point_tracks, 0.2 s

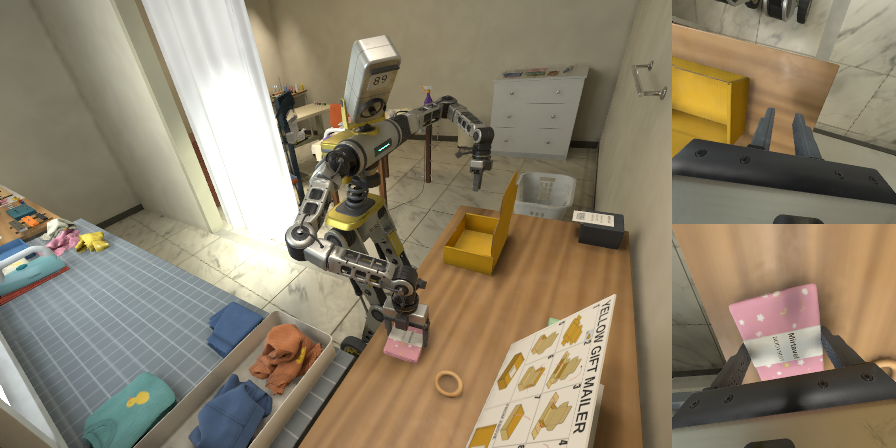R 201 317 895, 15 84 52, 88 12 -46, 91. L 582 -151 1309, 5 92 39, 59 -34 73, 26. Base. Camera 773, -15 -84 -52
0: (404.4, 305.0, 0.833)
1: (387.2, 329.7, 0.921)
2: (426.0, 340.9, 0.869)
10: (479.6, 157.3, 1.262)
11: (477.4, 184.9, 1.326)
12: (474.4, 187.8, 1.293)
base: (0.000, 0.000, 0.000)

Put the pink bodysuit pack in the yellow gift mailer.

0: (404.0, 305.3, 0.834)
1: (387.4, 330.1, 0.920)
2: (425.0, 341.0, 0.871)
